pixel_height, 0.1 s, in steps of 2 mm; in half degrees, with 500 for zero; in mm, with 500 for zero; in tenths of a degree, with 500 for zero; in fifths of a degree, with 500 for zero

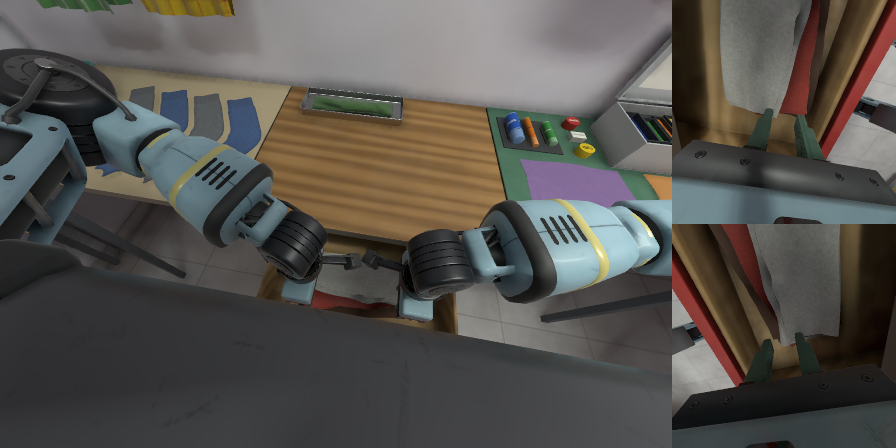R 139 494 105, 2 100 0, 20 0 98, 31. L -57 491 132, 0 100 0, -18 0 -98, 31. Base. Head 10 60. Camera 1240, 0 87 50, 100 0 0

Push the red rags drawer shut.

R410294385503500500500 L310285382501500500497 B500500500
